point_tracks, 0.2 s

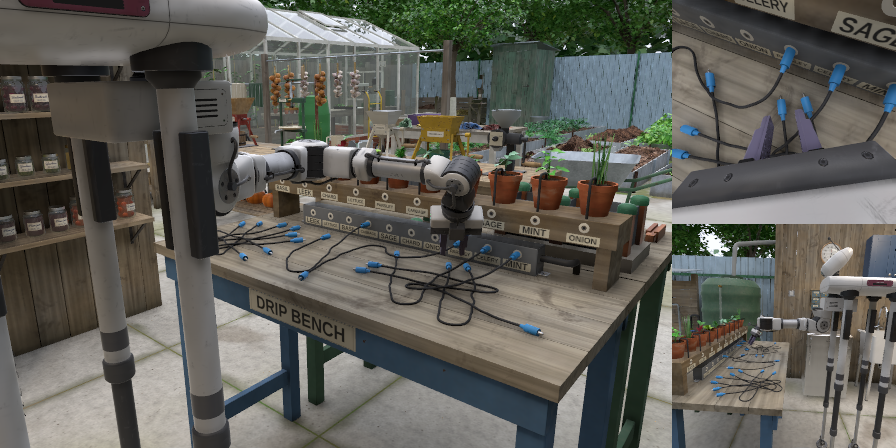R 273 59 1220, 8 70 71, 99 1 -13, 32. Base. Camera 438, -1 -97 -26
0: (455.7, 211.5, 1.135)
1: (440.3, 247.9, 1.223)
2: (462.7, 248.3, 1.216)
base: (0.000, 0.000, 0.000)

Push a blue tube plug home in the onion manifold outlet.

0: (453.4, 214.1, 1.145)
1: (439.0, 250.8, 1.232)
2: (461.3, 251.3, 1.224)
